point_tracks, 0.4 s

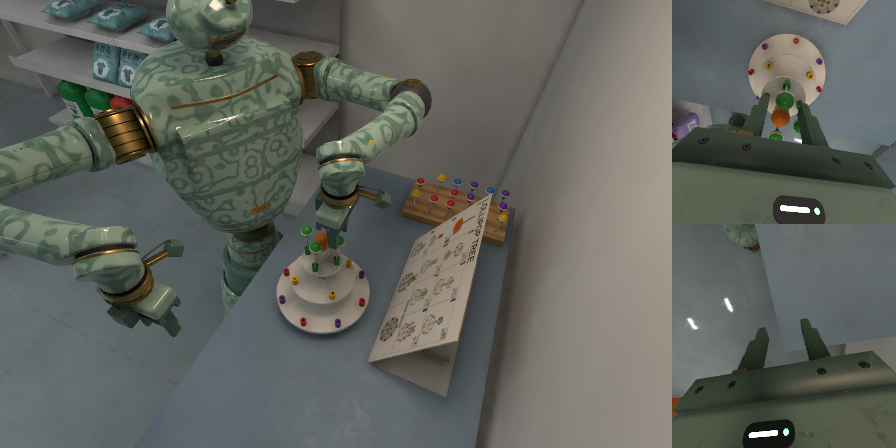R -312 178 657, 0 66 75, 93 27 -24, 45. L 4 23 798, -1 62 79, -41 71 -57, 41. Base. Camera 892, 1 -67 -74
0: (132.0, 287.3, 0.566)
1: (145.2, 316.5, 0.665)
2: (175.2, 328.9, 0.649)
10: (338.0, 196.6, 0.703)
11: (331.0, 244.3, 0.781)
12: (342.5, 223.7, 0.815)
base: (0.000, 0.000, 0.000)

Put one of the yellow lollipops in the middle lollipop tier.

0: (132.2, 287.1, 0.566)
1: (145.3, 316.3, 0.665)
2: (175.3, 328.8, 0.649)
10: (351.2, 177.7, 0.708)
11: (341.5, 226.6, 0.786)
12: (354.5, 207.7, 0.819)
